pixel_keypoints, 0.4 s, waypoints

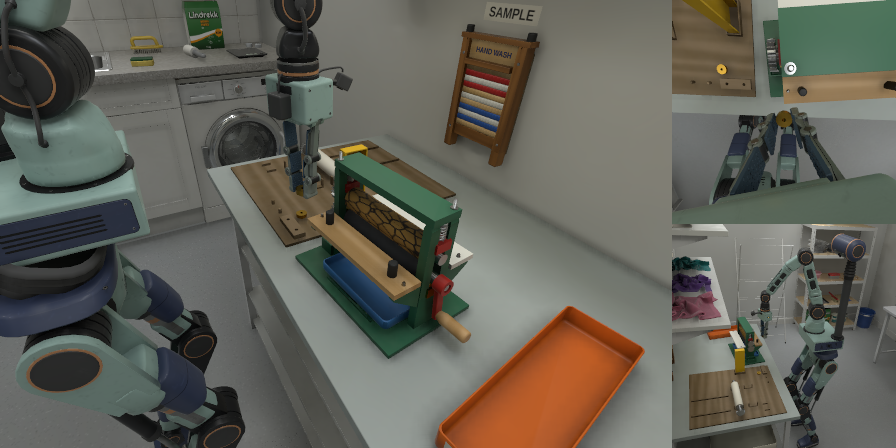R -60 -75 667, -1 83 56, 72 39 -57, 25. Base. Camera 519, 1 -83 -56

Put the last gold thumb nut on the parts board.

R466392714465462692472473700 B500500500
